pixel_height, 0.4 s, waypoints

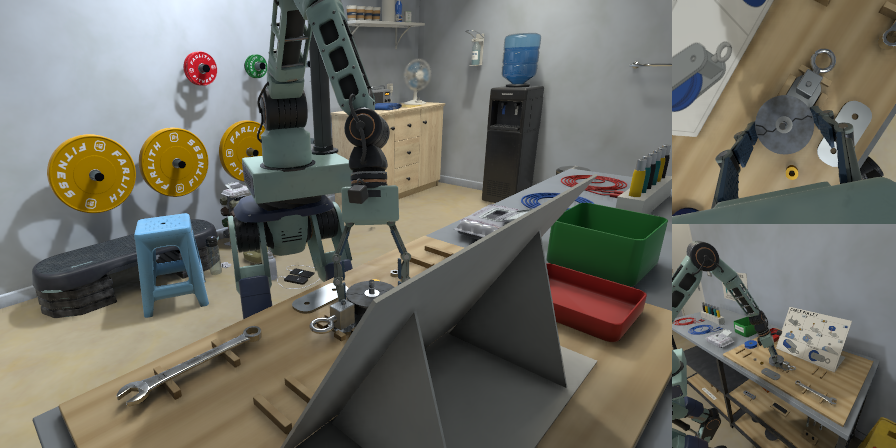R 48 375 664, -1 94 -34, -100 0 2, 90. Base. Camera 424, -1 35 94, 100 4 0

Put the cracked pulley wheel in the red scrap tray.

R371288055500500500490 B500500500
